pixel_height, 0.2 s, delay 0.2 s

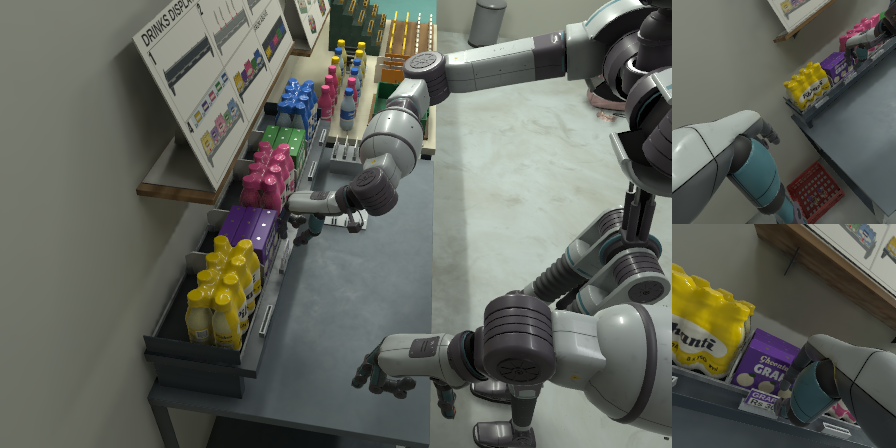R -64 882 935, -34 94 3, -88 -33 33, 5, tips 21 40 153, 24 76 155, 9 55 93. L 139 732 430, 0 100 -1, 95 0 -32, 85, tips 21 14 152, 22 -130 152, 9 -54 93. Base. Camera 1089, 3 67 74, 100 -5 0

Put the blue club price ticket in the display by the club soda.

R307213210501500499501t500500500i500500500m500500500 L402393357500500500501t501500500m500500499 B500500500
